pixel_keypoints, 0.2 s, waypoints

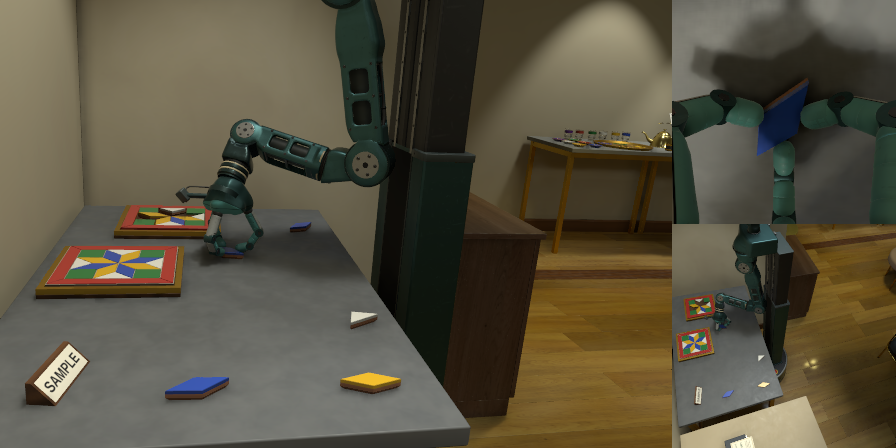R -227 60 1262, -7 96 27, 37 -23 90, 33, tips 0 -27 136, 20 12 136, -21 12 136. Base. Camera 419, 7 -96 -27

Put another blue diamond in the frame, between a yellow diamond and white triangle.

R392449498386536503396529493t500507497i492496496m507495496 B500500500
